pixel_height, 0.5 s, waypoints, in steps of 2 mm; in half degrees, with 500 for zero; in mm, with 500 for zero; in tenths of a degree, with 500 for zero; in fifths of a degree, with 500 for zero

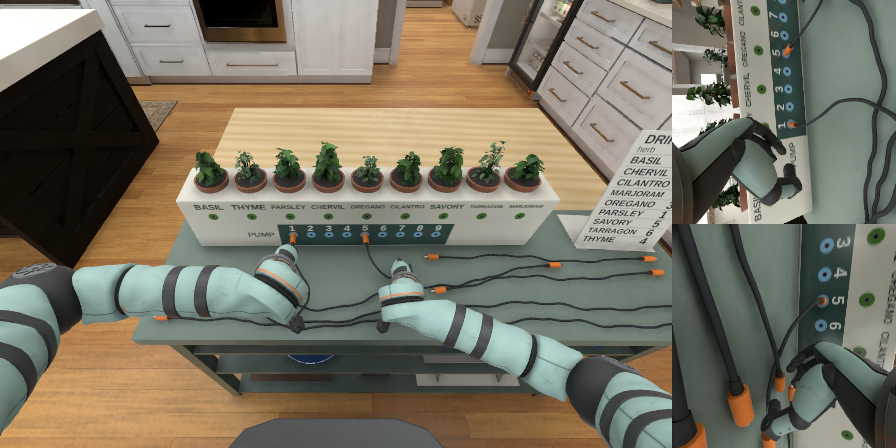R 186 620 353, 61 76 20, -29 -1 96, 27, tips 13 12 91, 13 67 91, 6 36 63. L -133 514 327, -57 77 29, -45 0 -89, 8, tips 14 -25 90, 15 -54 91, 5 -37 62. Base. Head 0 45. Camera 1411, 0 76 65, 100 0 0

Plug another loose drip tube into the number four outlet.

R415275407500500500501t499499500i500500500m500500500 L270265449t500500500i500501500m500500500 B500500500
